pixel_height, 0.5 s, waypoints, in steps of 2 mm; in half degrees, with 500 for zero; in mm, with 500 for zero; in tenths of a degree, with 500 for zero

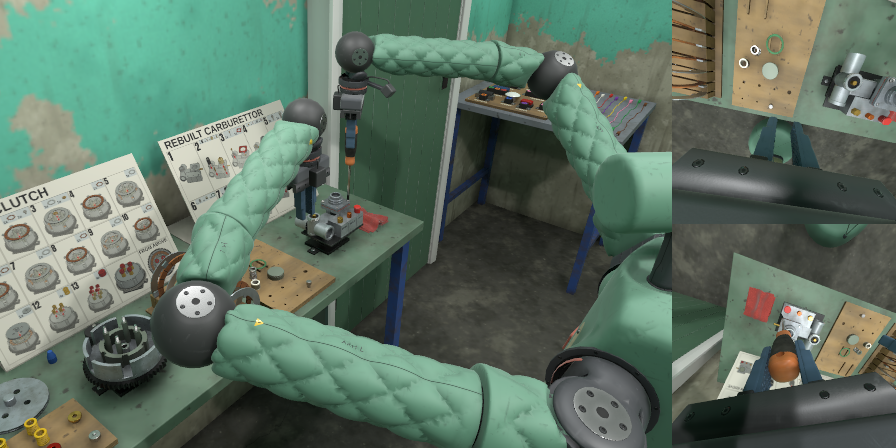R 47 514 1245, 0 100 0, -12 0 -99, 31. L -54 600 1044, 0 100 0, 62 0 79, 21. Base. Camera 1626, 1 52 86, 100 -2 0

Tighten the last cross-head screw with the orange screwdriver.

R349141554499632500469 L304210514 B500500500
